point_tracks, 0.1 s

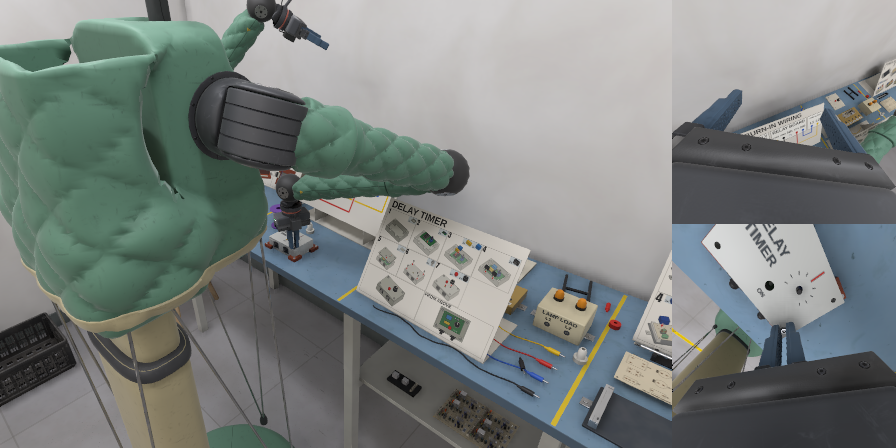R -141 68 1490, 1 87 50, 90 -22 37, 8. L -50 -586 1422, 83 31 46, 23 55 -80, 110. Base. Camera 840, -1 -87 -49
0: (290.6, 211.7, 1.430)
1: (288.9, 244.2, 1.485)
2: (296.7, 242.2, 1.495)
10: (286.5, 20.5, 1.367)
11: (323.9, 44.7, 1.370)
12: (315.5, 35.7, 1.474)
base: (0.000, 0.000, 0.000)

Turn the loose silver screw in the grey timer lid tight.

0: (290.3, 212.0, 1.431)
1: (289.4, 243.6, 1.490)
2: (295.4, 243.7, 1.489)
10: (286.4, 20.5, 1.367)
11: (323.8, 44.8, 1.370)
12: (315.4, 35.7, 1.474)
